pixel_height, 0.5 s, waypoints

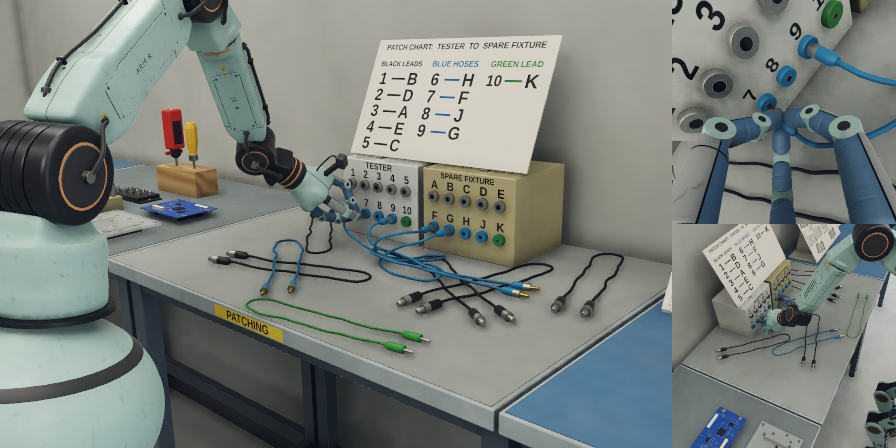R 16 361 1413, 69 62 37, -37 74 -56, 7, tips 0 -12 145, 11 2 144, -11 3 144. Base. Camera 415, -1 26 97, 100 4 0

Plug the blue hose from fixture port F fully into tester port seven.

R351213055500500500493t500499500i487498493m513498494 B500500500
